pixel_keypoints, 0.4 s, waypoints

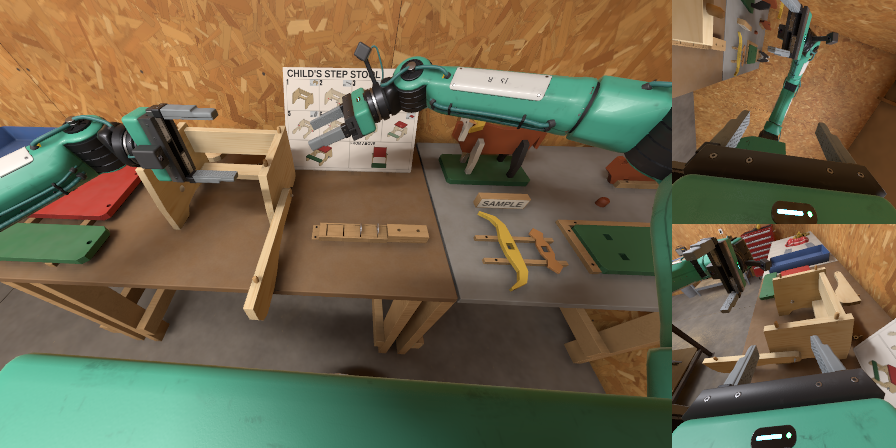R -42 -193 523, -90 31 31, -2 -74 67, 77. L -191 -124 402, 100 4 -5, 0 -71 -71, 98. Base. Camera 538, 0 -63 -77

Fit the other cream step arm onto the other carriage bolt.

R531324500478381501479348501 L314384503369331503393432500 B505562477
